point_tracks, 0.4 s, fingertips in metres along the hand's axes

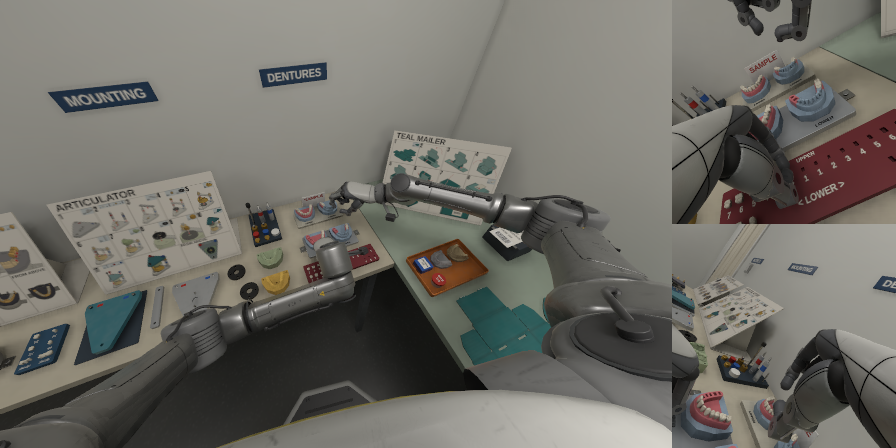R 5 -52 772, -54 44 72, -80 -53 -27, 6, tips 17 35 123, 19 66 124, 7 47 80, -10 44 71. L -12 125 779, 12 60 79, 42 69 -58, 0, tips 18 -44 122, 20 -59 123, 7 -48 73, -11 -45 65. Base. Head -12 48. Camera 1526, 0 -66 -75
0: (357.8, 188.8, 0.686)
1: (339.5, 210.1, 0.776)
2: (333.5, 206.0, 0.769)
3 thumb: (0.017, 0.035, 0.123)
4 index: (0.019, 0.066, 0.124)
5 middle: (0.007, 0.047, 0.080)
6 ring: (-0.010, 0.044, 0.071)
10: (326.2, 240.4, 0.684)
11: (332.6, 261.2, 0.774)
12: (330.3, 256.7, 0.785)
13 thumb: (0.018, -0.044, 0.122)
14 index: (0.020, -0.059, 0.123)
15 middle: (0.007, -0.048, 0.073)
16 ring: (-0.011, -0.045, 0.065)
base: (0.000, 0.000, 0.000)
head: (-0.216, 0.843)

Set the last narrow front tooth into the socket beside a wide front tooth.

0: (357.9, 188.8, 0.686)
1: (339.5, 210.0, 0.775)
2: (333.7, 206.1, 0.769)
3 thumb: (0.017, 0.034, 0.123)
6 ring: (-0.010, 0.044, 0.072)
10: (319.8, 229.1, 0.676)
11: (326.9, 252.4, 0.762)
12: (325.7, 247.6, 0.775)
13 thumb: (0.019, -0.048, 0.121)
14 index: (0.020, -0.055, 0.122)
15 middle: (0.007, -0.048, 0.072)
16 ring: (-0.011, -0.045, 0.064)
